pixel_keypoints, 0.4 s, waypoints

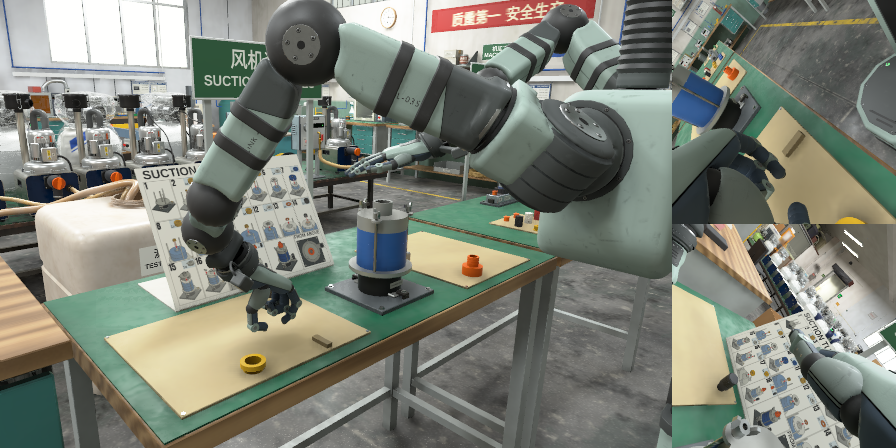R 97 -64 962, -31 91 28, -95 -33 2, 20, tips 50 85 63, 21 113 90, 4 122 92, -14 117 87. L -97 163 776, -2 96 26, -75 16 -64, 15, tips 14 -20 90, 14 -59 92, 6 -37 63, -8 -34 55. Base. Camera 416, 1 -97 -26

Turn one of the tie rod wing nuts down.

R570362500553453500544448500t470454505i493431516m501415473r506417472 L436545500427658498448647502t500500500i500499501m500500499r500500500 B500499500
